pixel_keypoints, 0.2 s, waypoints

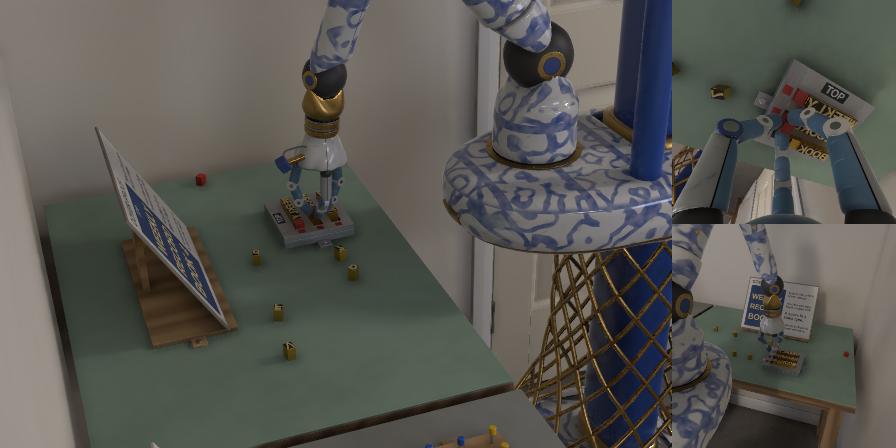R -33 -28 1926, -6 87 50, -27 -49 83, 13, tips 0 -12 145, 14 5 146, -15 6 146. Base. Camera 990, -5 -87 -50

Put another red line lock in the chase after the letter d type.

R484392500481484505479476499i494500498m506499498
